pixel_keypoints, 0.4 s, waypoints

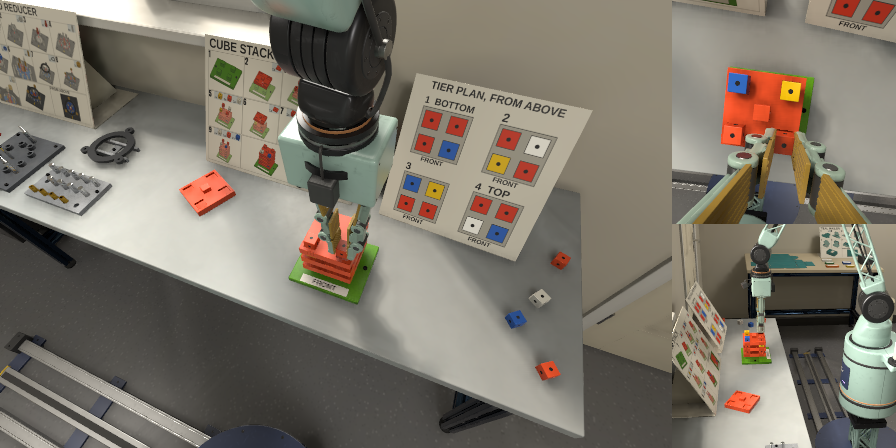R 13 31 569, 4 58 81, 92 29 -26, 21. Camera 619, -4 -59 -81

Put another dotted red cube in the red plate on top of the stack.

R505465518498526513516535517
